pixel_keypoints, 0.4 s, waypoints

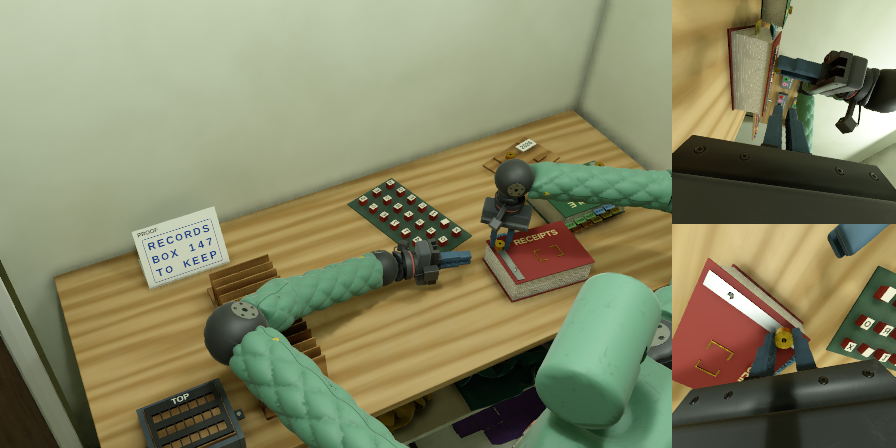R 403 46 1808, 0 72 70, -95 -21 22, 23. L 309 81 1757, 99 -12 11, -1 -72 -69, 7. Base. Camera 1388, -1 -72 -70

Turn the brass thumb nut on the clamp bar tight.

R670473500664530499660523501 L579558500628542498627556501 B500500500
